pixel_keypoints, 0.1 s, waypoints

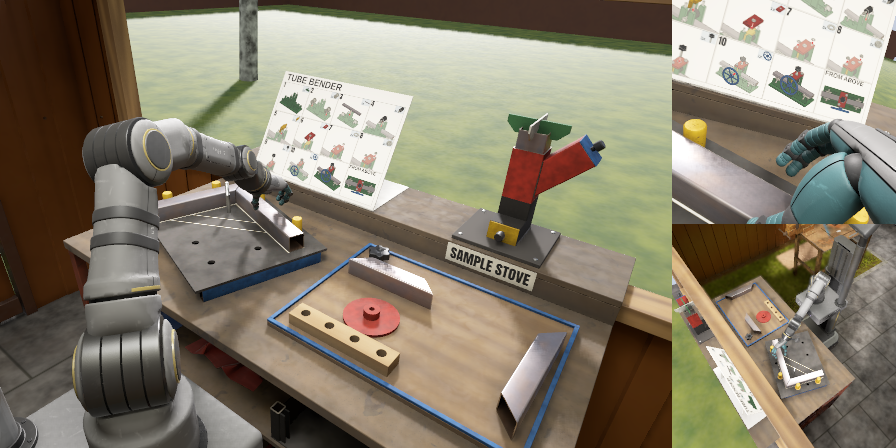R -162 -51 1119, -26 57 78, 82 -29 49, 50, tips 12 8 104, 18 70 105, 4 71 105. Base. Camera 604, 4 -87 -48

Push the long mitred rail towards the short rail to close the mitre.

R439421507417476504446464507t500500500i500500500m500500500 B500500500
